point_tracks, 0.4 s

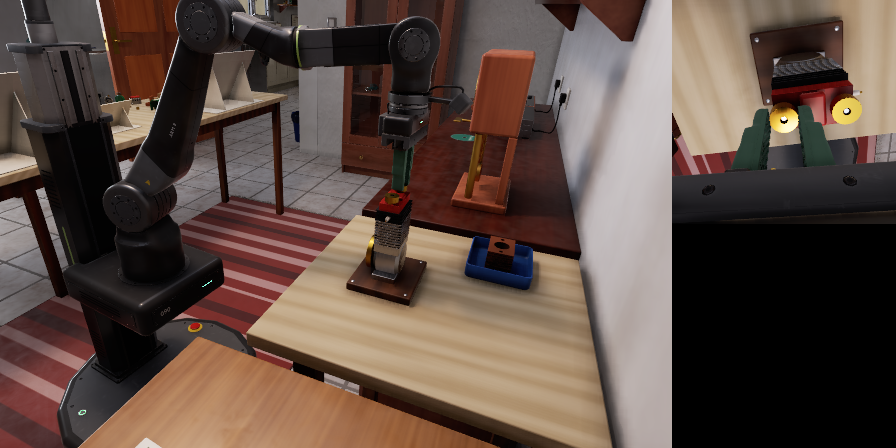R 116 -78 733, -2 90 44, -44 39 -81, 23. Base. Camera 448, 2 -89 -45
0: (406.9, 111.1, 0.680)
1: (403.8, 176.0, 0.750)
2: (396.3, 183.2, 0.715)
base: (0.000, 0.000, 0.000)

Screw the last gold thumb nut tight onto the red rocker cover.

0: (406.5, 111.4, 0.680)
1: (409.5, 178.9, 0.738)
2: (390.6, 180.4, 0.730)
